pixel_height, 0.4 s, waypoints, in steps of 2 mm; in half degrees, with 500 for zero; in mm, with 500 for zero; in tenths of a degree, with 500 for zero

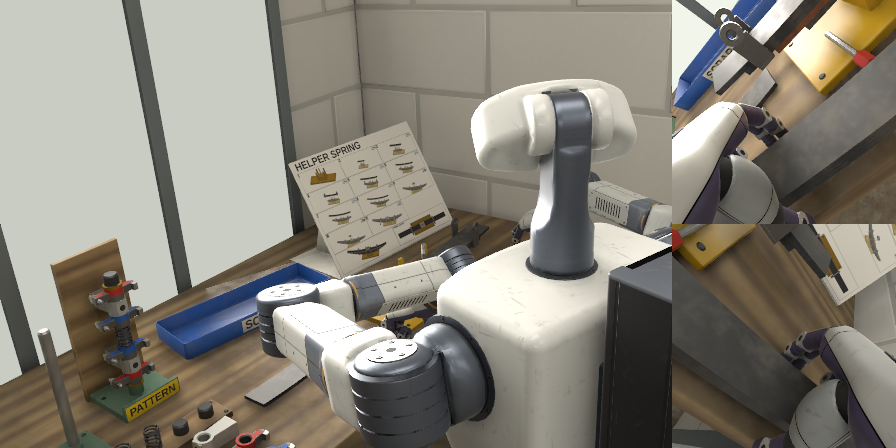R 406 773 1601, 15 97 21, -76 -3 65, 76, tips 15 1 124, 24 92 125, 6 92 125, -10 40 66, -21 39 60. L 76 773 1221, -11 99 -7, 69 3 -72, 76, tips 15 -1 125, 24 -92 125, 6 -93 125, -10 -40 68, -21 -39 59. Base. Camera 1598, -3 38 92, 100 9 0

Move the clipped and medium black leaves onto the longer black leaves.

R532204473498500501501t500500500i500500500m500500500r500500500l500500499 L403287475501499498500t500501499i500499500m500499500r500500498l500500500 B500500500
